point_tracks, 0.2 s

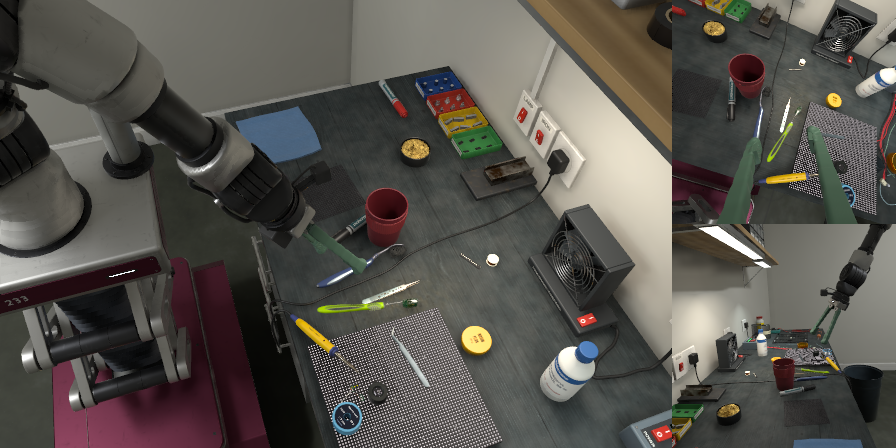R 5 50 900, 47 42 78, 70 35 -62, 69. Camera 919, 1 -60 -80
0: (299.7, 222.6, 0.807)
1: (319.1, 243.4, 0.927)
2: (357.7, 264.6, 0.872)

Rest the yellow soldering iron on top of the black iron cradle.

0: (308.4, 246.8, 0.794)
1: (315.9, 265.1, 0.916)
2: (362.4, 276.3, 0.878)
